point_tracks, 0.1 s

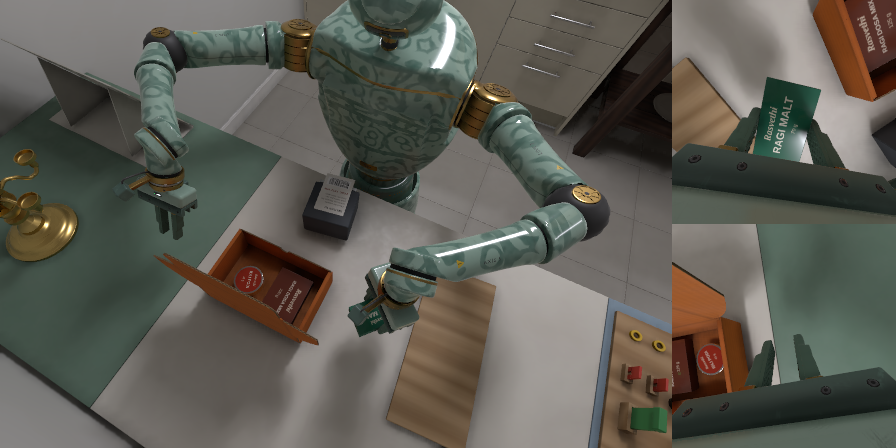R -366 14 755, -20 79 57, -91 -37 20, 26. L 83 179 687, -16 52 84, -35 -83 44, 59. Base. Camera 803, 1 -47 -88
0: (165.4, 182.6, 0.686)
1: (178.6, 233.2, 0.750)
2: (161.6, 225.4, 0.759)
10: (394.0, 291.1, 0.586)
11: (368.1, 293.8, 0.705)
12: (383.9, 330.5, 0.670)
base: (0.000, 0.000, 0.000)

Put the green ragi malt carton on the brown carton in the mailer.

0: (165.4, 182.6, 0.686)
1: (178.6, 233.1, 0.750)
2: (161.6, 225.3, 0.759)
10: (373.5, 283.6, 0.592)
11: (349.0, 290.7, 0.707)
12: (368.6, 323.1, 0.676)
